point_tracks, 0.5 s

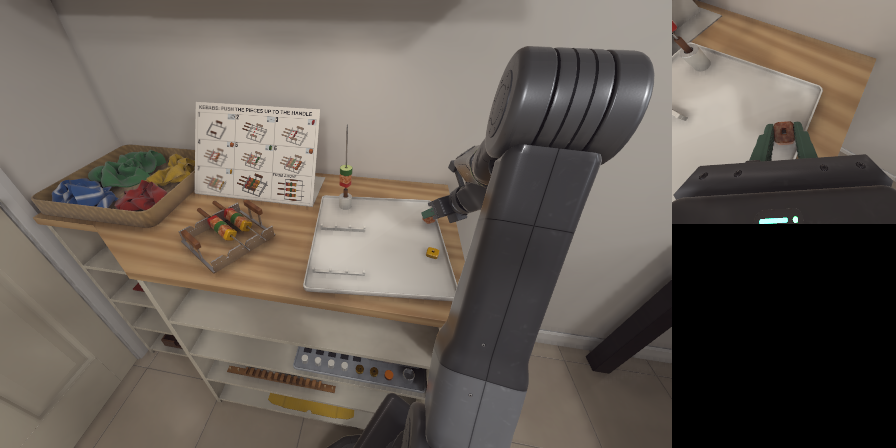R 275 -32 836, -27 19 94, 91 -26 32, 28. Base. Head 40 39. Camera 673, 0 -78 -63
0: (458.1, 200.8, 0.723)
1: (423.4, 213.9, 0.829)
2: (436.6, 209.8, 0.844)
base: (0.000, 0.000, 0.000)
head: (0.691, 0.681)

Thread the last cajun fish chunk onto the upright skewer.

0: (455.3, 163.6, 0.676)
1: (418.4, 183.0, 0.779)
2: (428.7, 179.3, 0.794)
head: (0.689, 0.681)
